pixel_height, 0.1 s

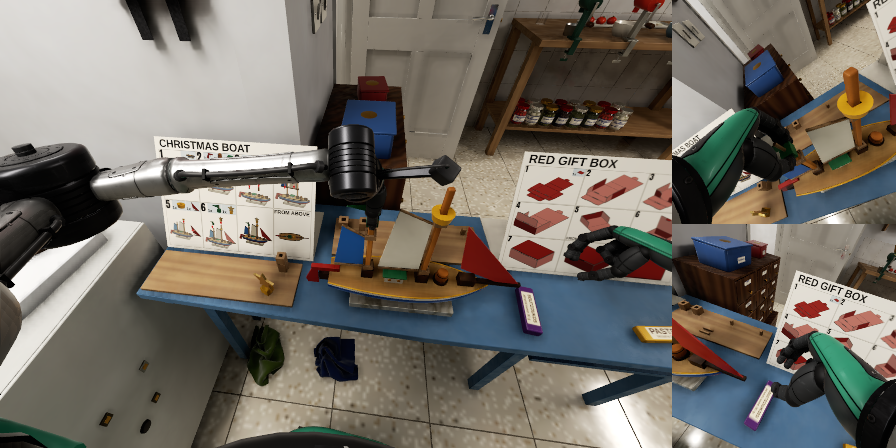R 464 450 312, -41 90 11, 11 -7 99, 30, tips 15 24 124, 24 69 125, 7 69 125, -10 41 66, -22 40 59. L 64 363 361, 11 99 4, -12 5 -99, 17, tips 15 -28 124, 23 -60 125, 6 -60 126, -10 -43 56, -22 -42 51. Base. Head 12 45. Camera 632, 0 73 68, 100 1 0

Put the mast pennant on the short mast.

R579264182500500500501t500499500r500500500l500500499 L372216266500500500486t500496499i500502499m500502499r500500500l500500500 B500500500
